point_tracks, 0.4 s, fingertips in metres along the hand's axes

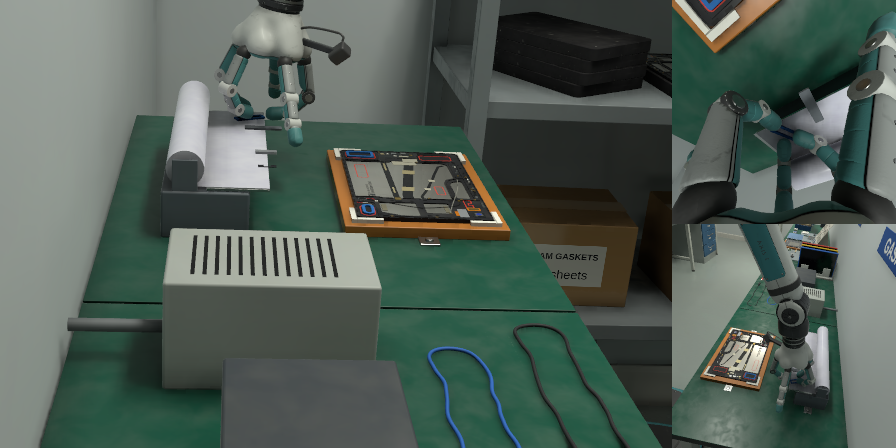R -106 -141 1490, -22 92 33, -96 -15 -24, 22, tips 0 -18 130, 111 -36 131, 11 15 131, -11 16 130, -111 -36 131. Base. Camera 488, 6 -93 -37
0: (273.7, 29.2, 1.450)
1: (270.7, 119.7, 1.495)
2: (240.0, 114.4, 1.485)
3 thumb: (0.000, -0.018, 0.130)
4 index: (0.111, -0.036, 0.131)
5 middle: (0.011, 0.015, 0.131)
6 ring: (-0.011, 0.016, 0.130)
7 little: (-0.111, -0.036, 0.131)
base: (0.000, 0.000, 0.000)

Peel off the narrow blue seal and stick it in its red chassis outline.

0: (274.0, 30.8, 1.451)
1: (272.0, 121.5, 1.497)
2: (237.9, 115.4, 1.485)
3 thumb: (0.000, -0.023, 0.133)
4 index: (0.112, -0.037, 0.129)
5 middle: (0.012, 0.017, 0.133)
6 ring: (-0.013, 0.017, 0.133)
7 little: (-0.113, -0.037, 0.130)
